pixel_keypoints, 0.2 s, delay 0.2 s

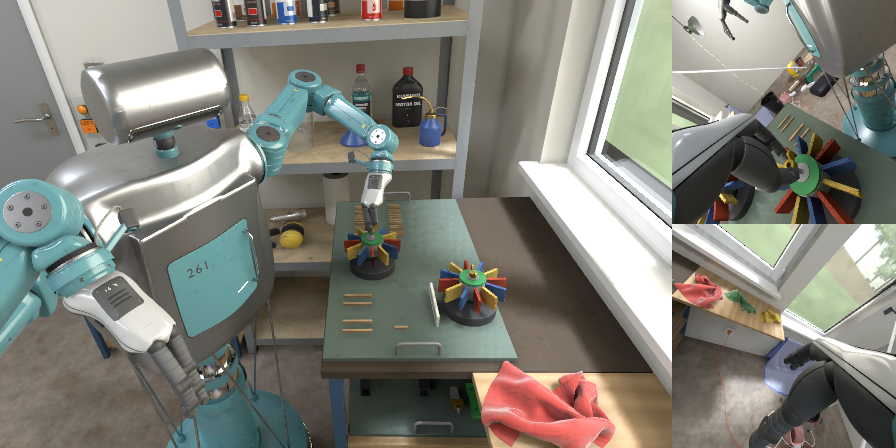R -201 177 506, 6 85 52, 81 26 -52, 96, tips 15 -12 123, 21 106 124, 4 106 125. L 92 5 1126, 6 85 52, 23 -52 82, 4, tips 15 -34 124, 16 -61 125, 7 -45 62. Base. Camera 1541, -6 -85 -52

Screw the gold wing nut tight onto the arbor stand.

L533442504535502501534506507t500491497i501509497m500500500 B500500500
